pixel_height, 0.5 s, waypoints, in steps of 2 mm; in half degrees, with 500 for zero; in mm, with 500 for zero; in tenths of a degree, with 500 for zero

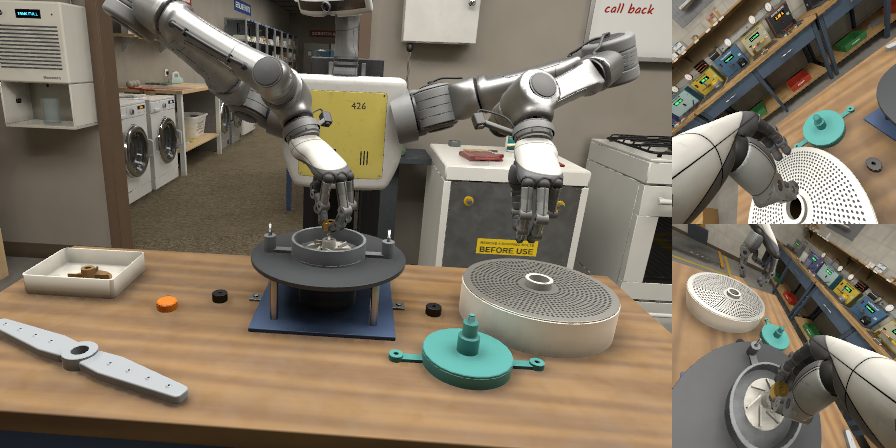R -1 265 832, 0 100 0, 65 0 -76, 18, tips 16 33 134, 26 68 135, 7 68 135, -11 47 60. L 316 252 784, 0 100 0, 6 0 100, 39, tips 14 -23 134, 26 -78 135, 7 -78 135, -11 -43 71. Base. Camera 1245, 1 31 95, 100 -4 0

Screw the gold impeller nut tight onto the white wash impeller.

R328226484500500500485t502528490i497485495m499487494r500499500 L520227497500500500501t500500500i500500500m500500500r500500500 B500500500
